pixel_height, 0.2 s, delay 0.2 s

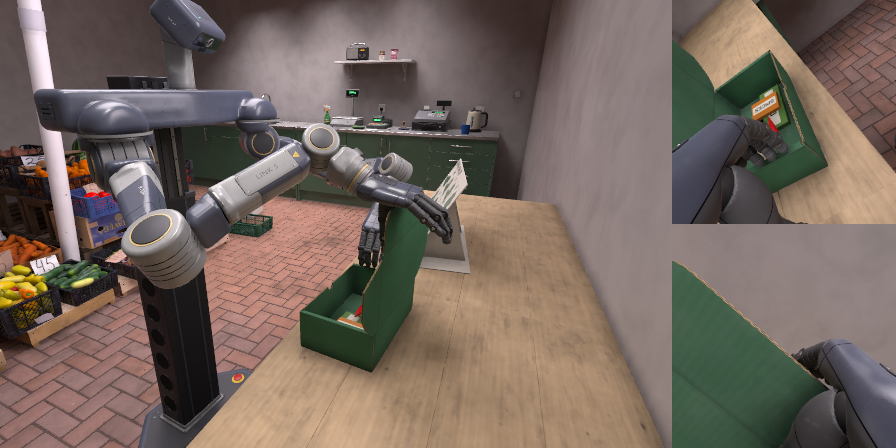R 144 253 611, 33 94 -13, 88 -35 -32, 96, tips 15 -10 123, 21 104 125, 4 104 125, -12 105 122, -28 103 103. L 92 402 872, -5 100 2, 40 0 92, 75, tips 15 -2 125, 21 -92 126, 4 -91 125, -13 -92 122, -28 -94 107. Base. Camera 503, 0 34 94, 100 -1 0

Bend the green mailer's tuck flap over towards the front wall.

R393234243493500482500t500500501i500500500m500500500r500500500l499500499 L369255097501500500501t500500500i500500500m500499500r500500500l500500500 B500500500
